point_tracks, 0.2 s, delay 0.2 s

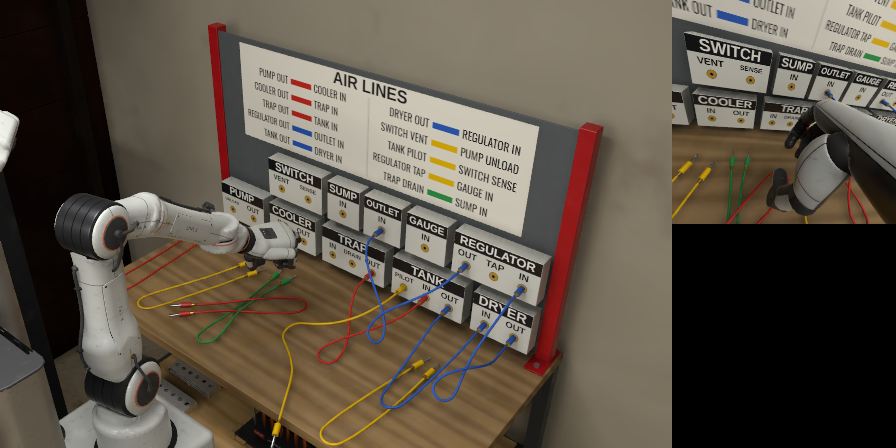R -164 93 1901, -3 55 84, 88 -38 28, 23, tips 24 35 155, 24 97 157, 9 62 105, -14 57 94, -30 56 85. Base. Camera 1251, 0 -85 -53
0: (270.2, 234.3, 1.801)
1: (264.8, 262.1, 1.895)
2: (279.7, 255.6, 1.907)
3: (0.024, 0.035, 0.155)
4: (0.024, 0.097, 0.157)
5: (0.009, 0.062, 0.105)
6: (-0.014, 0.057, 0.094)
7: (-0.030, 0.056, 0.085)
base: (0.000, 0.000, 0.000)

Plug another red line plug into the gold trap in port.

0: (250.7, 242.2, 1.820)
1: (240.2, 271.8, 1.905)
2: (252.8, 263.4, 1.927)
3: (0.023, 0.036, 0.155)
6: (-0.014, 0.058, 0.093)
7: (-0.031, 0.056, 0.084)
